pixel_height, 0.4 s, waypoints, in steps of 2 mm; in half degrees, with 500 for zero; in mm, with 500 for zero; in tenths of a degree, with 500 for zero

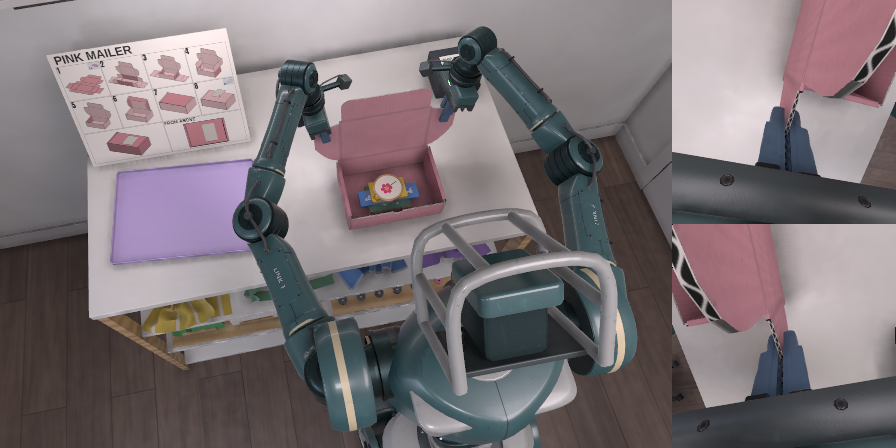R 234 1052 751, -17 98 -11, -21 7 97, 2. L -44 1052 696, 21 98 -2, 22 -7 -97, 2. Base. Camera 2032, -2 91 41, 100 2 0

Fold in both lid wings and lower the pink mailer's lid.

R443118490502535498498 L326139490501465503498 B500500500
